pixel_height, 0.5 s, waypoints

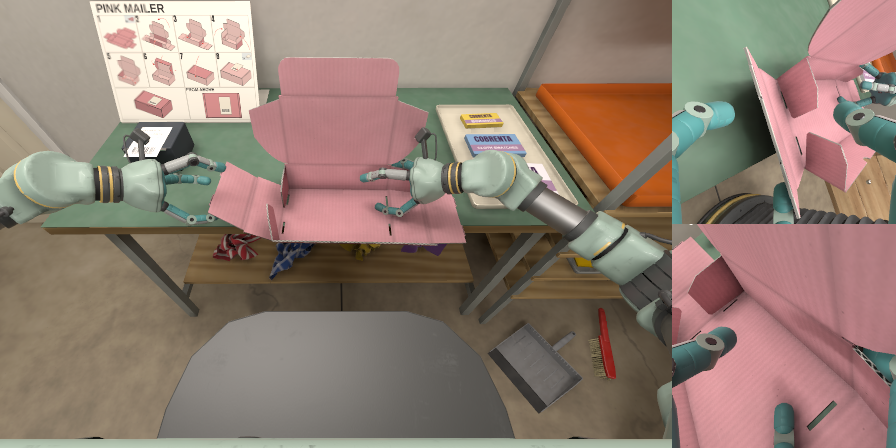R 93 472 478, -80 47 37, 59 74 34, 82, tips 0 -49 147, 42 25 146, -42 25 147. L -247 425 424, 75 48 45, 47 -87 14, 87, tips 0 50 147, 44 -25 147, -46 -27 147. Base. Head 0 52. Camera 525, 0 79 61, 100 0 0

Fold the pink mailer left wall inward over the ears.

R375189040500500501521t500500500i497497500m471523494 L218179108446465482509t500505500i505497500m496500500 B500500500
